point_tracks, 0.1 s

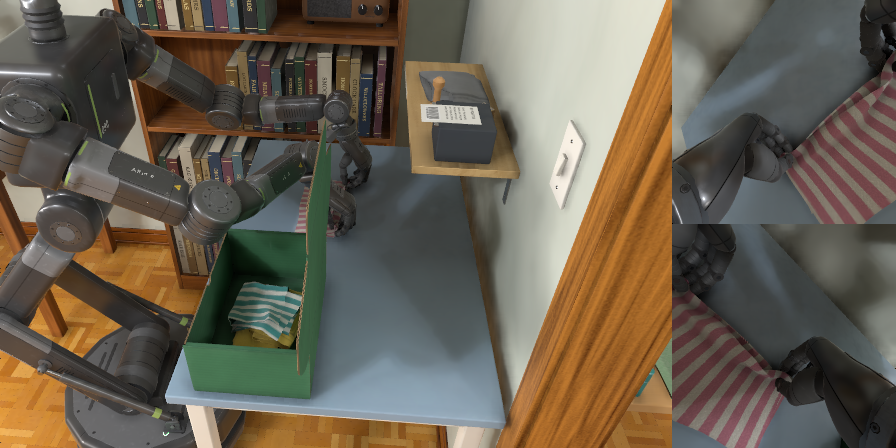R -4 4 1354, -17 77 61, 99 12 12, 0, tips 16 43 122, 21 57 125, 4 58 124, -12 53 121, -27 56 110. L 32 -118 1507, -32 68 66, -90 -44 1, 0, tips 17 -42 122, 21 -57 124, 4 -57 125, -12 -53 122, -28 -56 109. Base. Camera 1623, 1 -78 -62
0: (342.1, 185.9, 1.281)
1: (329.7, 224.3, 1.353)
2: (337.5, 225.2, 1.355)
3: (0.016, 0.043, 0.122)
4: (0.021, 0.057, 0.125)
5: (0.004, 0.058, 0.124)
6: (-0.012, 0.053, 0.121)
7: (-0.027, 0.056, 0.110)
10: (361.7, 148.2, 1.428)
11: (343.3, 179.5, 1.507)
12: (349.7, 182.6, 1.507)
13: (0.017, -0.042, 0.122)
14: (0.021, -0.057, 0.124)
15: (0.004, -0.057, 0.125)
16: (-0.012, -0.053, 0.122)
17: (-0.028, -0.056, 0.109)
base: (0.000, 0.000, 0.000)

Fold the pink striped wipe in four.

0: (342.8, 185.9, 1.281)
1: (330.4, 224.3, 1.353)
2: (338.2, 225.3, 1.356)
3: (0.016, 0.049, 0.120)
4: (0.020, 0.052, 0.123)
5: (0.004, 0.056, 0.124)
10: (363.0, 148.7, 1.427)
11: (344.1, 179.7, 1.507)
12: (350.6, 182.9, 1.507)
13: (0.016, -0.047, 0.120)
14: (0.021, -0.052, 0.123)
15: (0.004, -0.056, 0.124)
